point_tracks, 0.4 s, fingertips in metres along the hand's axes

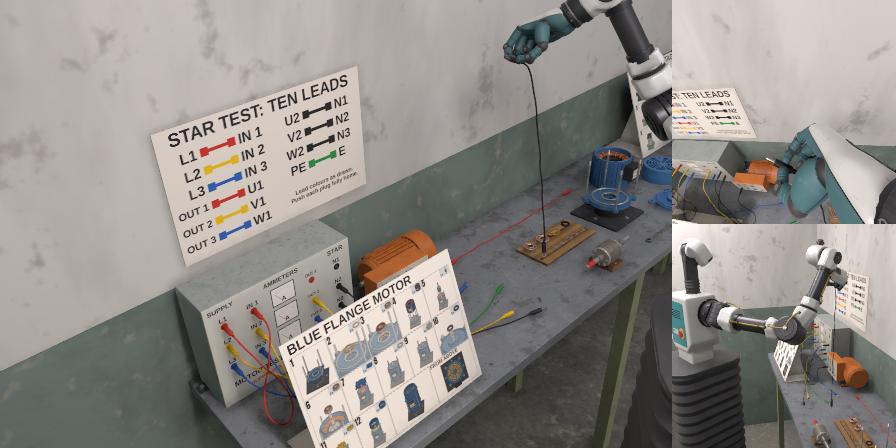R 378 -338 1295, -49 87 10, -47 -35 81, 0, tips 19 37 106, 19 56 107, 6 45 62, -10 43 55, -22 42 51. Base. Camera 1004, -9 -85 -52
0: (542.6, 12.9, 1.283)
1: (516.5, 64.5, 1.287)
2: (509.8, 63.2, 1.303)
3 thumb: (0.019, 0.037, 0.106)
4 index: (0.019, 0.056, 0.107)
5 middle: (0.006, 0.045, 0.062)
6 ring: (-0.010, 0.043, 0.055)
7 little: (-0.022, 0.042, 0.051)
base: (0.000, 0.000, 0.000)

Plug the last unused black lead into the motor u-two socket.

0: (544.7, 12.2, 1.278)
1: (519.6, 64.4, 1.281)
2: (512.8, 63.2, 1.297)
3 thumb: (0.020, 0.044, 0.103)
4 index: (0.021, 0.047, 0.101)
6 ring: (-0.010, 0.044, 0.055)
7 little: (-0.021, 0.041, 0.051)
